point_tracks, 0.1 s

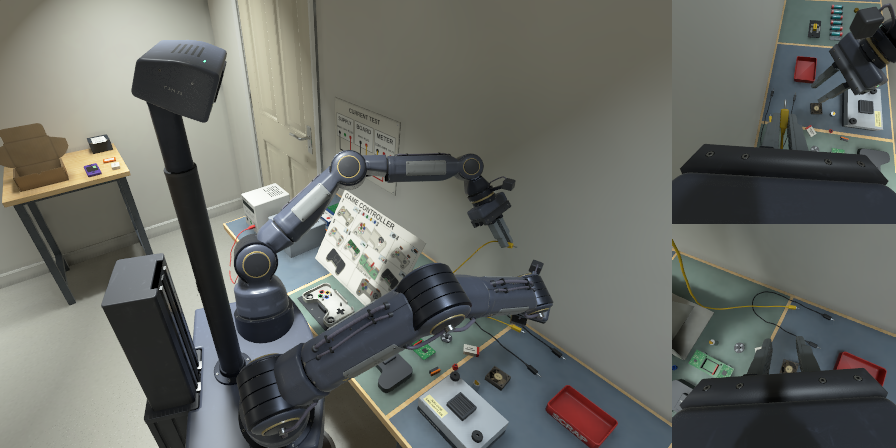R 463 226 1003, 29 36 89, 90 23 -38, 34. L 453 46 1047, 48 87 6, -77 45 -46, 11. Base. Camera 980, -2 -83 -56
0: (522.2, 302.7, 0.896)
1: (504.6, 308.0, 1.013)
2: (527.1, 314.6, 0.992)
10: (483.9, 200.8, 1.039)
11: (501.2, 242.9, 1.040)
12: (507.7, 237.5, 1.054)
base: (0.000, 0.000, 0.000)

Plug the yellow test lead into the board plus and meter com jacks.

0: (520.6, 304.1, 0.909)
1: (503.4, 309.1, 1.025)
2: (525.7, 315.6, 1.005)
10: (485.6, 186.0, 1.012)
11: (511.6, 225.5, 1.003)
12: (515.8, 221.5, 1.012)
